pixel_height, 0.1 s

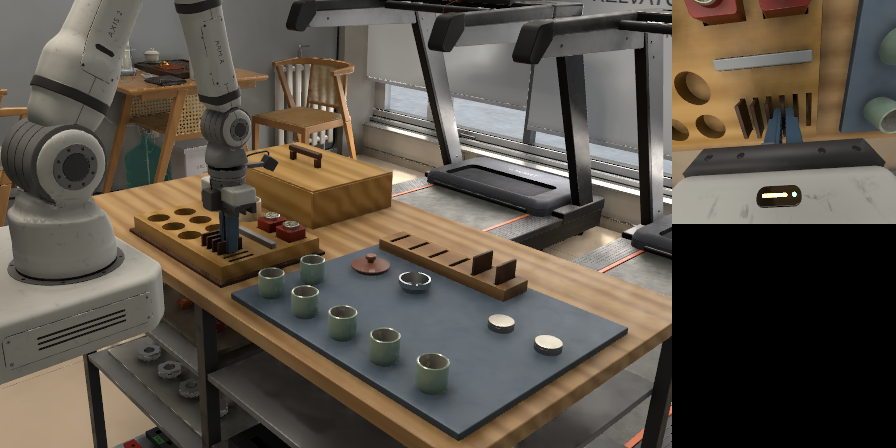R -186 503 1216, 0 100 0, 66 1 -75, 5. Base. Camera 554, 1 35 94, 100 -2 0

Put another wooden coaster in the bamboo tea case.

R229243051500500500515
